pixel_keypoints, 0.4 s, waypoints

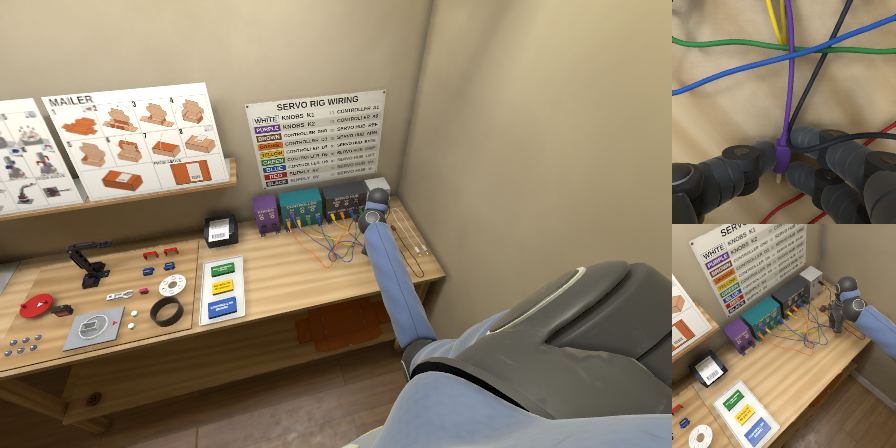R 139 102 1174, 0 70 72, 51 -62 60, 7, tips 0 -16 177, 15 13 178, -15 13 178. Base. Head -34 45. Camera 944, 0 -70 -71

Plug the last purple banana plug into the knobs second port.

R538506498535539500537536494t500512496i500491496m500491497 B500500500 E501500
